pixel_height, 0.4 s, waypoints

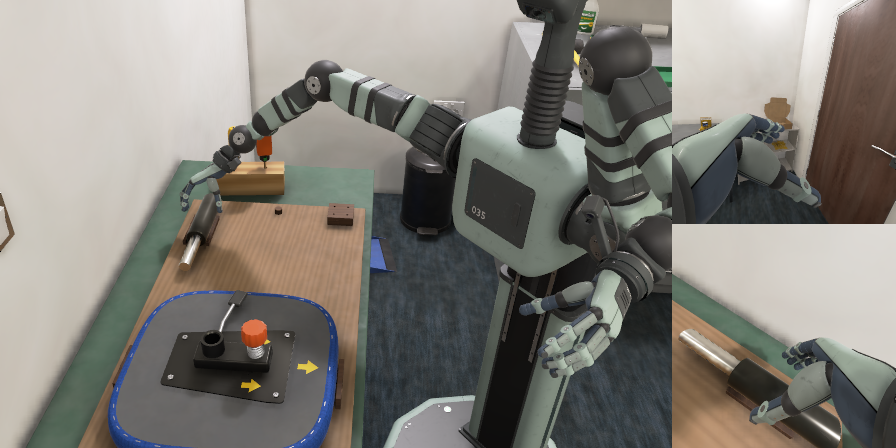R -322 899 1335, -3 91 -42, -100 -1 5, 76, tips 13 -5 104, 18 84 105, 4 84 106, -10 84 102. L 242 523 532, -88 47 -7, 5 23 97, 81, tips 13 10 103, 18 -89 104, 3 -89 105, -11 -90 102. Base. Camera 992, 1 58 82, 100 -2 0

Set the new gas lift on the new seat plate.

R198212077500504500499t500501500i500500500m500500500r500499500 L536329469500500500500 B500500500
